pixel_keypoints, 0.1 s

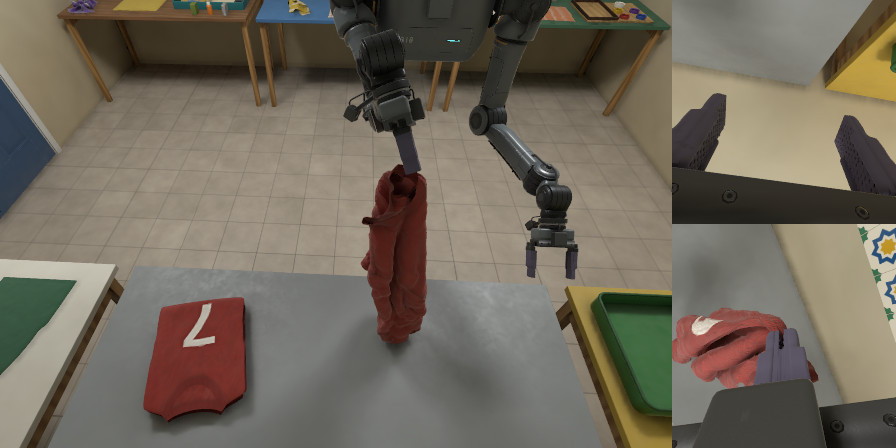R 143 -108 698, 29 95 13, -27 21 -94, 2. L 588 136 1018, -4 100 0, 100 4 -4, 94. Base. Camera 1937, 0 -65 -76

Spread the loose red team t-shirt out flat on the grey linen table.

R555322505573414511573416502 L714507500 B500500500
